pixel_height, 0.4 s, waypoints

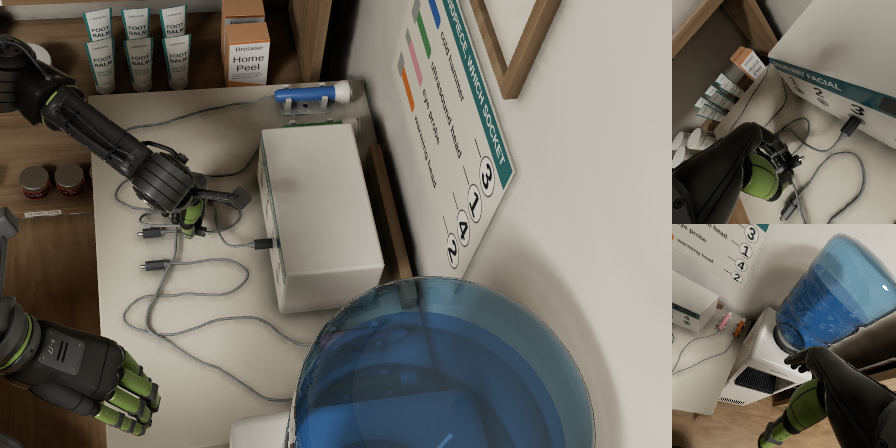R -142 932 358, 0 100 0, 100 0 -8, 96, tips 15 -12 123, 21 106 124, 4 106 125, -13 107 122, -28 104 102. L -76 1246 751, 0 98 -20, -13 -20 -97, 9, tips 15 -38 122, 22 -63 125, 5 -61 124, -12 -59 122, -28 -60 109. Base. Camera 1309, 10 84 53, 99 -12 0

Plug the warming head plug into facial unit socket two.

R091388377500500500500 L192216058497453500491t503484493i499513496m500504499r500501500l500500500 B500500500
